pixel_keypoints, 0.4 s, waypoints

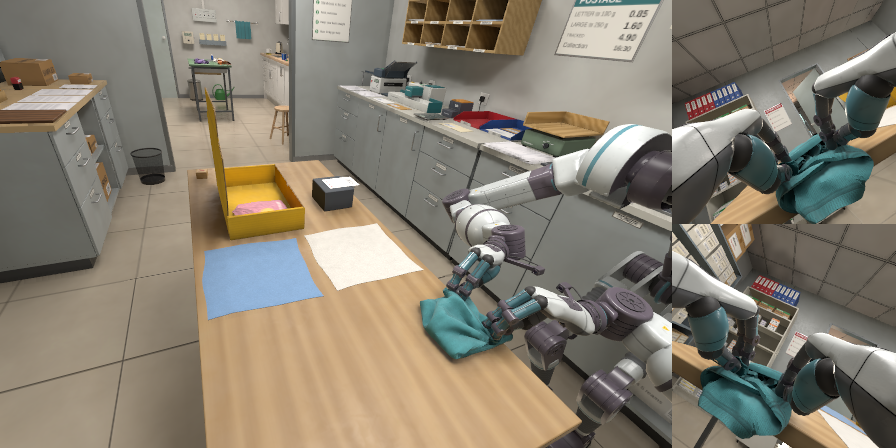R 287 163 728, -64 75 -15, -45 -53 -72, 0, tips 16 62 147, 29 58 151, 7 72 156. L 326 213 645, -83 52 21, 54 64 55, 0, tips 22 -52 151, 29 -69 154, 6 -63 151. Base. Camera 525, 7 -85 -52

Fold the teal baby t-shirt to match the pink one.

R651551507t510521489i500486493m500484492 L712619509t502483493i500516494m500501499
